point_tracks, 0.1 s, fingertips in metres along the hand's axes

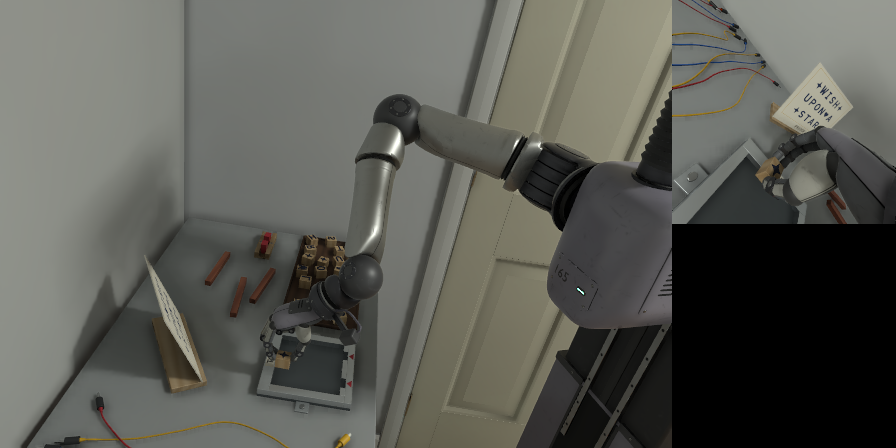R -90 221 903, -19 86 48, -98 -20 -3, 21, tips 13 22 104, 20 55 105, 6 54 105, -8 36 47. Base. Camera 1495, 14 -87 -48
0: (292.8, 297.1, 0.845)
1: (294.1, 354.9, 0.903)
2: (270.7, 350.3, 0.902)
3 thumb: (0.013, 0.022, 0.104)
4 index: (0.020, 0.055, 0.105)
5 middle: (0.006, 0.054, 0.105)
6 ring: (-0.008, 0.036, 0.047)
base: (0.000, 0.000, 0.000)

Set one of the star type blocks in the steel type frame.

0: (291.9, 304.3, 0.833)
1: (288.5, 361.8, 0.891)
2: (273.3, 358.7, 0.890)
3 thumb: (0.014, 0.029, 0.103)
4 index: (0.019, 0.052, 0.105)
5 middle: (0.005, 0.050, 0.104)
6 ring: (-0.008, 0.036, 0.046)
